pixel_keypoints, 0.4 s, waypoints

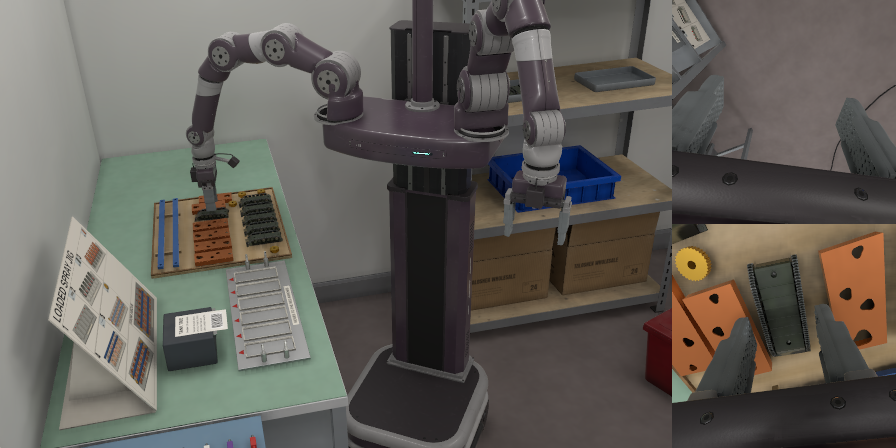R -374 -65 2190, 7 88 47, 7 47 -88, 50. L 400 17 1464, 5 88 48, 91 16 -39, 94. Base. Camera 1031, -5 -88 -48

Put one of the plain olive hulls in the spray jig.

R371422506378469506376484506 L701431500 B500500500
